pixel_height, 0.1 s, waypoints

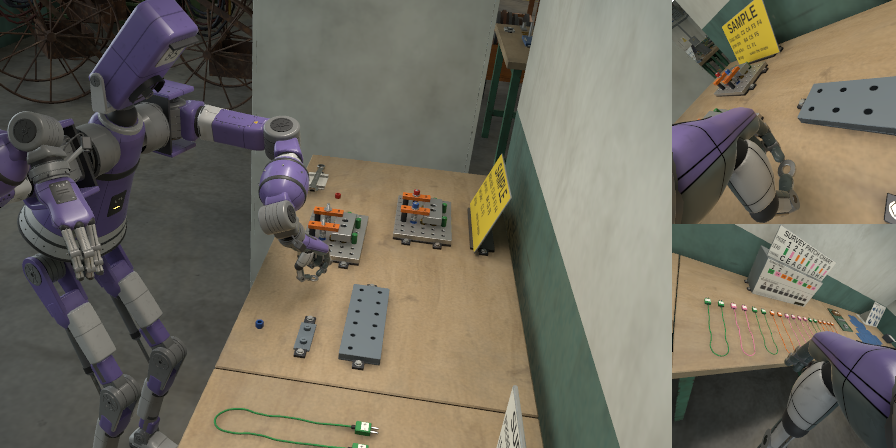R -402 636 987, 0 100 0, 64 0 -77, 96, tips 15 -12 123, 21 106 124, 4 106 125, -13 107 122. L 7 903 1357, 0 100 -1, -75 -1 -66, 9, tips 18 -29 107, 18 -62 108, 6 -44 67, -10 -41 60. Base. Camera 954, 3 48 88, 100 -7 0

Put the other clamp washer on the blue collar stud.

R082253319500500500500t500500500 L313268058500494500491t500498498i501504498m500500500r500500500 B500500500
